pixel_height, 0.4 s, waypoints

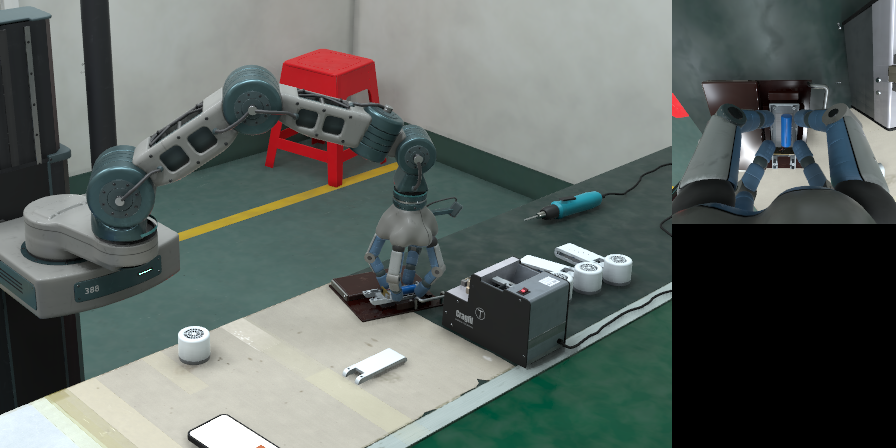R 148 925 1752, -1 100 1, -35 1 -94, 43, tips 0 -31 158, 32 0 158, 0 31 158, -31 0 158. Camera 964, 1 42 91, 100 -3 0

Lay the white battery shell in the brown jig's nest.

R402285035500500500485t500500499i497500498m500498498r502500498
